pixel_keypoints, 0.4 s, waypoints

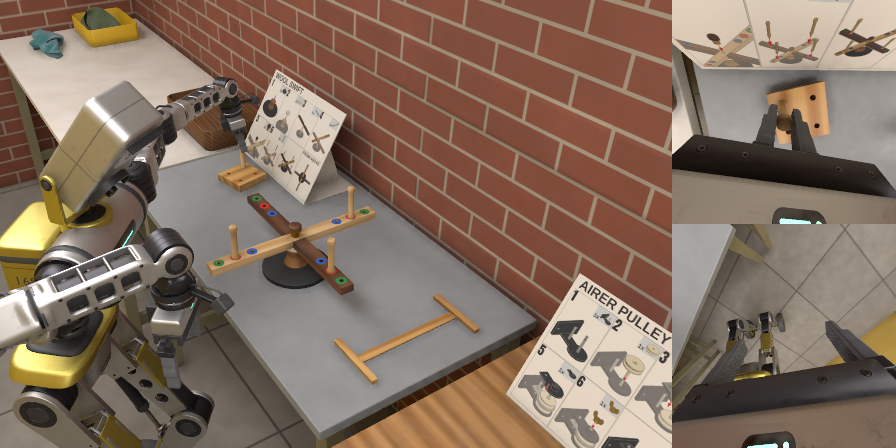R -252 217 1121, -1 83 56, -10 56 -83, 110. L -298 -246 2141, 17 78 61, 35 53 -77, 19. Base. Camera 1093, 1 -83 -56

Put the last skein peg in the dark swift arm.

R340610500 L394313482406366486404362480 B500500500
